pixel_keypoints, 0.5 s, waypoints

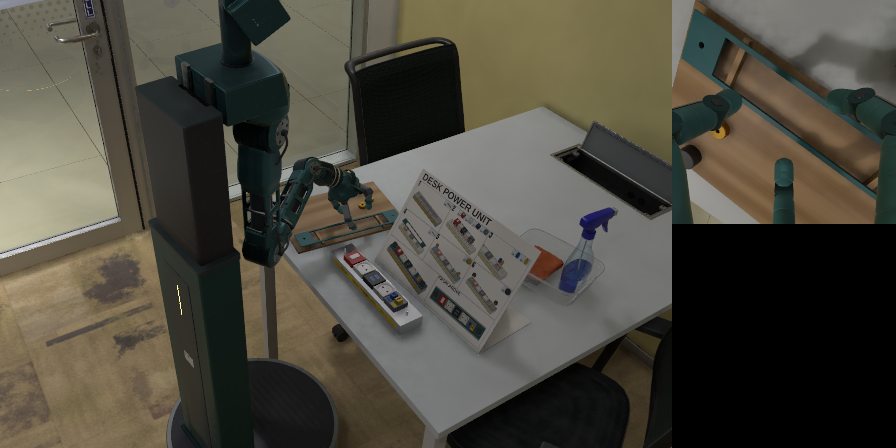R 54 -30 2070, 30 66 69, -86 50 -10, 78, tips 0 -47 152, 41 24 153, -41 24 152. Base. Camera 1323, 2 -78 -62

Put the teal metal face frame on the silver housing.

R506456511533483511503509511t500500500i500500500m500500500 B500500500
